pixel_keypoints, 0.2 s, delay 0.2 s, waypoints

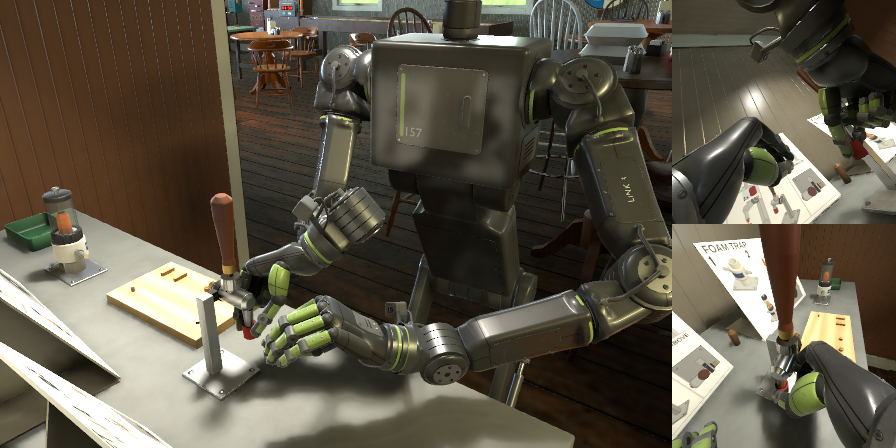R -125 146 770, -31 94 -16, -84 -19 51, 5, tips 16 32 124, 16 60 125, 7 45 63, -10 43 56, -22 42 50. L -79 156 676, -92 38 -2, 33 83 45, 0, tips 15 -41 124, 21 -51 125, 4 -50 125, -12 -51 122, -28 -53 109. Base. Camera 1393, -2 -91 -42

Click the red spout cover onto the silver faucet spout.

R440524492418644495407639492t503531486i506470484m500500500r500499500l501500500 L525625501442689500436672500t501496499i500503499m500500500r500500500l500500500 B500500500
